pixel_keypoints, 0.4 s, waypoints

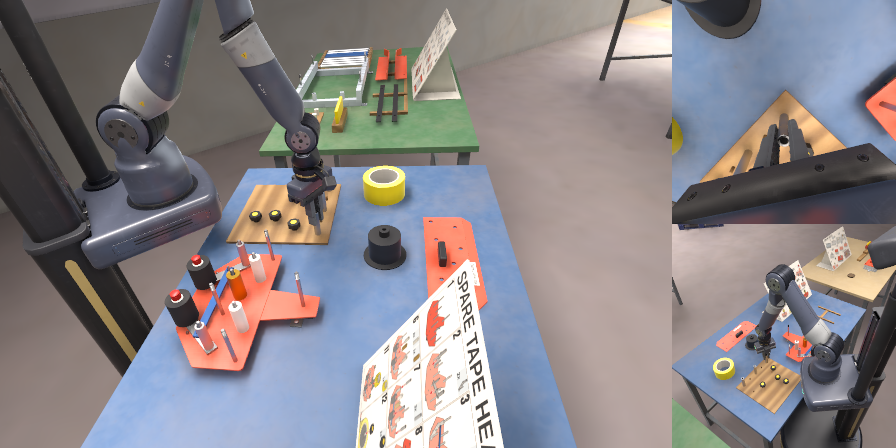R -49 -16 974, 9 79 61, -61 53 -59, 15. Base. Camera 625, -9 -79 -61

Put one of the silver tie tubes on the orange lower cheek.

R463404431473470432468477440 B500500500
